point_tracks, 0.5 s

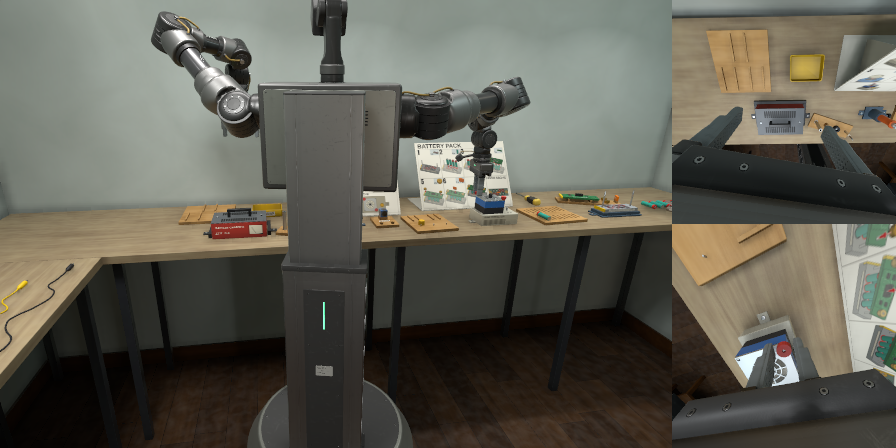R 560 -128 1684, 0 94 34, -5 -34 94, 27. L -355 -338 1591, 0 94 34, 100 3 -8, 110. Base. Camera 1356, 0 -94 -34
0: (480.3, 160.5, 1.644)
1: (479.0, 192.2, 1.662)
2: (474.6, 189.1, 1.706)
10: (237.7, 99.2, 1.551)
11: (257.2, 132.9, 1.586)
12: (223.1, 132.3, 1.596)
base: (0.000, 0.000, 0.000)

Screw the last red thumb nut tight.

0: (480.4, 160.6, 1.644)
1: (477.5, 191.3, 1.675)
2: (476.2, 190.0, 1.694)
10: (237.7, 99.2, 1.551)
11: (257.2, 132.8, 1.586)
12: (223.0, 132.3, 1.596)
